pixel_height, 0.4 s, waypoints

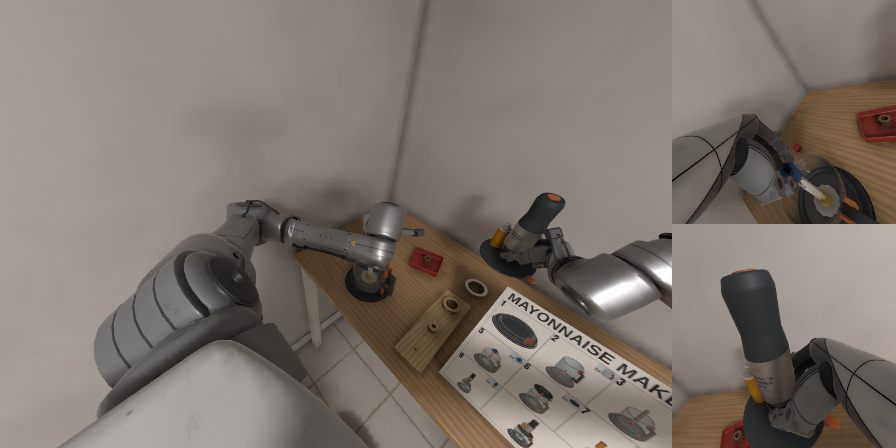R 437 423 390, -26 69 68, 93 -3 38, 37, tips 14 23 134, 26 75 136, 7 77 135, -11 47 60. L 122 526 516, 0 100 7, 4 7 -100, 16, tips 16 -33 134, 25 -66 135, 6 -65 134, -11 -46 60. Base. Camera 725, 0 65 76, 100 0 0

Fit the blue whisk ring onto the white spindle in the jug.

R513250294499500501485t501537487i497481495m500480492r500499500 L376243192499500501485t498480493i498511496m500507497r500500500 B496499502
